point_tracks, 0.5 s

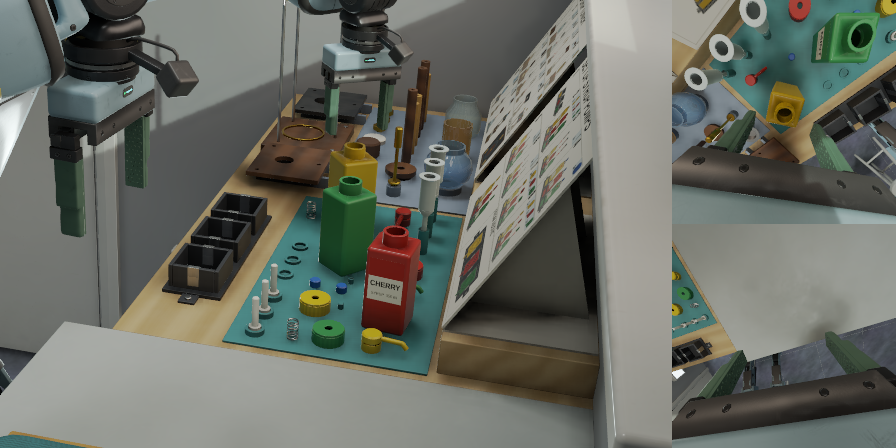R -213 -25 977, -6 90 43, -30 39 -87, 110. L 32 -153 1600, -7 90 43, -91 12 -40, 76. Base. Camera 717, 6 -90 -43
0: (101.7, 71.5, 0.926)
1: (137.6, 171.7, 1.034)
2: (69.5, 223.2, 0.921)
10: (362.3, 45.5, 1.549)
11: (327.4, 125.0, 1.581)
12: (384.2, 119.6, 1.620)
base: (0.000, 0.000, 0.000)

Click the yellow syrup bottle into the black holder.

0: (103.1, 71.2, 0.927)
1: (138.5, 171.5, 1.034)
2: (70.4, 222.6, 0.921)
10: (361.6, 53.1, 1.554)
11: (326.8, 132.1, 1.586)
12: (383.4, 126.5, 1.625)
